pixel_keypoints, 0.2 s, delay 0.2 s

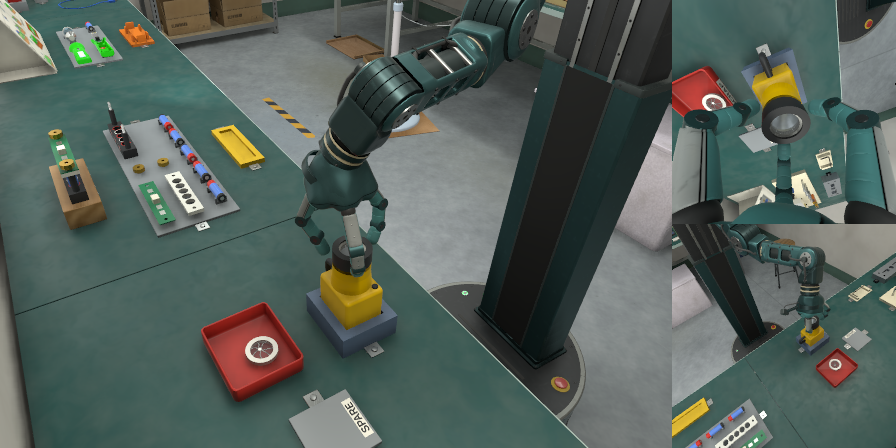R 21 36 735, 14 81 57, 93 9 -35, 65, tips 0 -41 152, 35 20 152, -35 20 152. Base. Camera 636, 1 -79 -62

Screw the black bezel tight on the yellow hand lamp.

R503428500490532498539541502t500505500i496498500m504498500 B500500500
